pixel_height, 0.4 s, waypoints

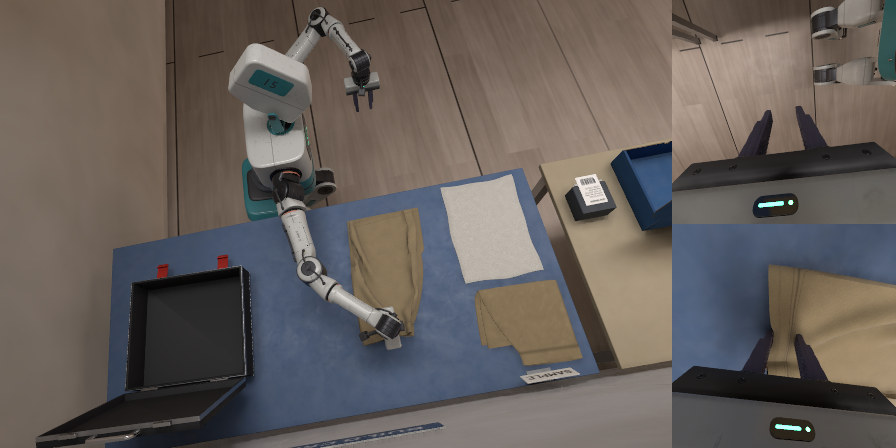R 20 1540 197, 6 99 9, -16 -8 98, 41. L -54 1443 1081, 0 100 0, -99 0 -16, 44. Base. Camera 1556, -11 92 36, 99 12 0

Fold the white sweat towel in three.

R390327013500500499489 L363106111499499499500 B500500500
